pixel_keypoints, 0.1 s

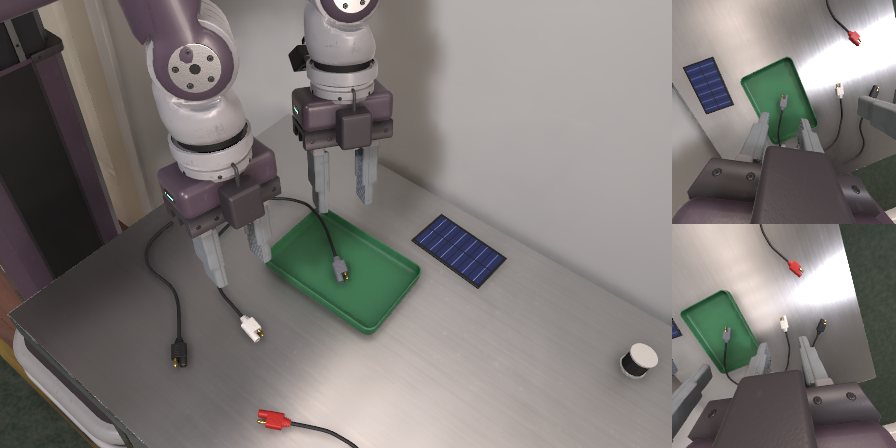R -100 35 564, 4 75 67, -77 44 -45, 42. L 7 -34 627, 1 82 57, -95 19 -25, 42. Camera 1427, 7 -65 -76

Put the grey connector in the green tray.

done
